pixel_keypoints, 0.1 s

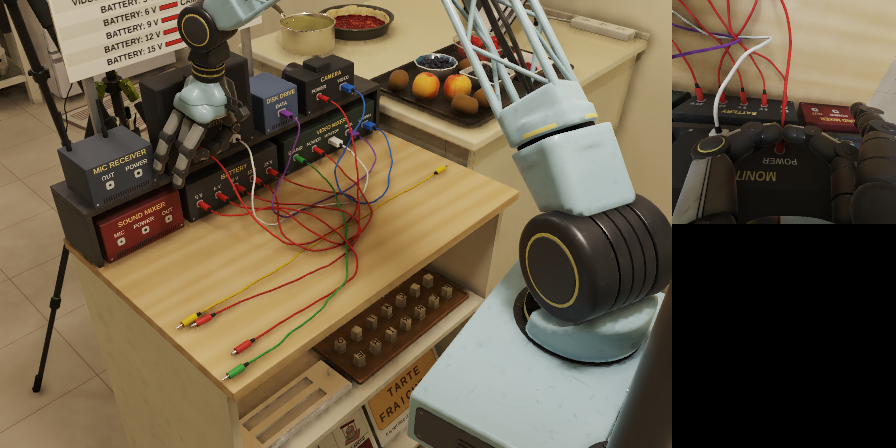R -258 -138 1322, -13 76 63, -66 41 -63, 0, tips 0 -13 159, 30 94 176, 0 8 161, -30 95 176. Camera 832, 0 -81 -59

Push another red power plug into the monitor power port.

R369315502372389502364395502t500510494i500500500m500486491r500499500
